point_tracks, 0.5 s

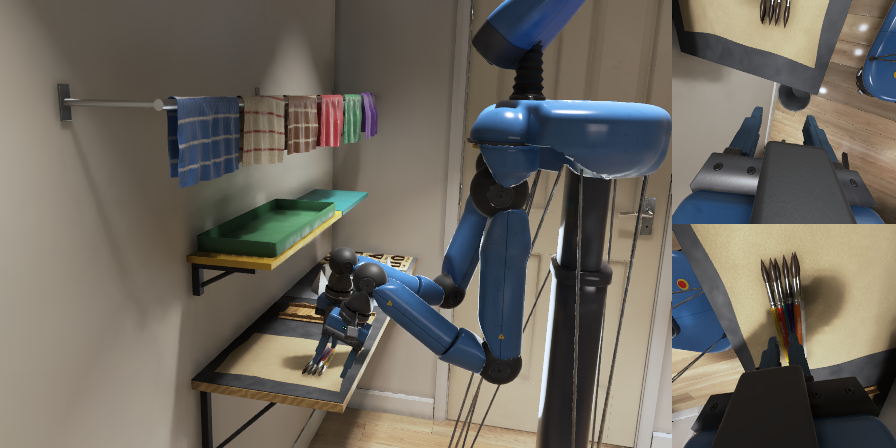R -16 309 1584, -16 95 26, -95 -22 22, 16. L -11 316 1352, -38 88 29, 89 43 -14, 59. Base. Camera 1468, 2 -98 -22
0: (336.0, 298.2, 1.553)
1: (335.3, 341.8, 1.580)
2: (322.5, 338.2, 1.588)
10: (350.5, 318.9, 1.318)
11: (345.7, 371.2, 1.347)
12: (314.5, 355.1, 1.358)
base: (0.000, 0.000, 0.000)

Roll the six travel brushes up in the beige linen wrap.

0: (345.3, 293.1, 1.570)
1: (345.9, 337.4, 1.596)
2: (324.9, 330.4, 1.608)
10: (350.7, 318.7, 1.318)
11: (345.9, 371.1, 1.347)
12: (314.7, 354.9, 1.358)
